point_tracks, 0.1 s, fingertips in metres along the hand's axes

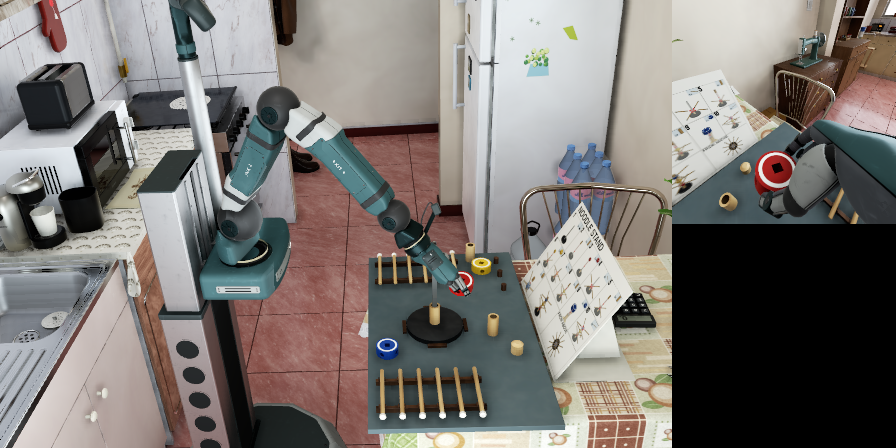R 294 141 1623, 53 47 71, 36 63 -68, 34, tips 16 13 124, 16 79 125, 6 44 63. Base. Camera 1192, -8 -87 -50
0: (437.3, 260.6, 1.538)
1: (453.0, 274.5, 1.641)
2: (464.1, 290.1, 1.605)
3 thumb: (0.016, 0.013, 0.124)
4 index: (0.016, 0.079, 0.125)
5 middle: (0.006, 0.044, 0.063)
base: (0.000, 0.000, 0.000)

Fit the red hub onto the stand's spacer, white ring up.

0: (429.4, 235.1, 1.557)
1: (443.3, 253.4, 1.659)
2: (452.6, 263.2, 1.633)
3 thumb: (0.016, 0.024, 0.123)
4 index: (0.016, 0.068, 0.124)
